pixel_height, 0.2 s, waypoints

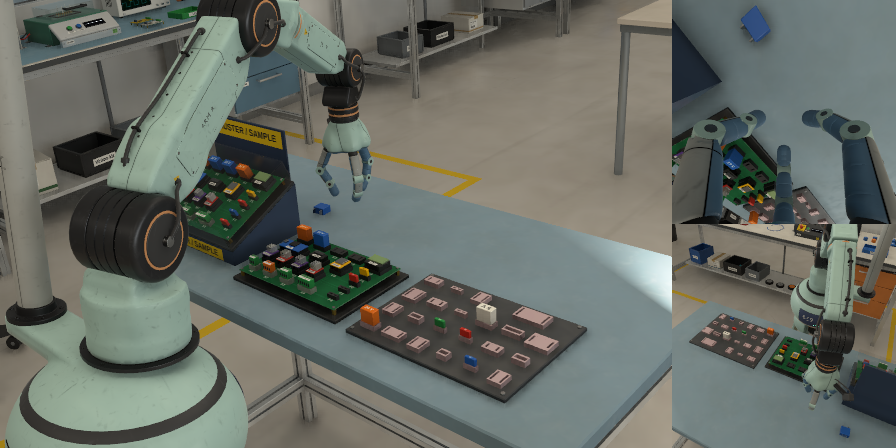R -31 658 1557, 0 100 -2, 97 0 -22, 48, tips 0 -32 147, 28 16 147, -28 16 146. Base. Camera 740, -4 43 90, 100 9 0

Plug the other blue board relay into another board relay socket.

R331186061501494500501t500499500i500500500m500499500 B500500500
